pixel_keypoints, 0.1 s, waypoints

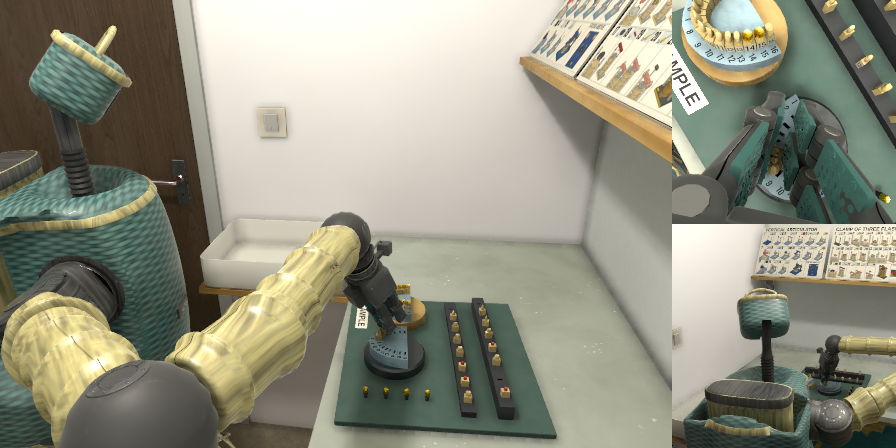R 105 181 952, 40 69 61, 60 31 -74, 12. Base. Camera 646, -4 -91 -40

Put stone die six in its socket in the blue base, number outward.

R530591507549643502556650511 B500500500
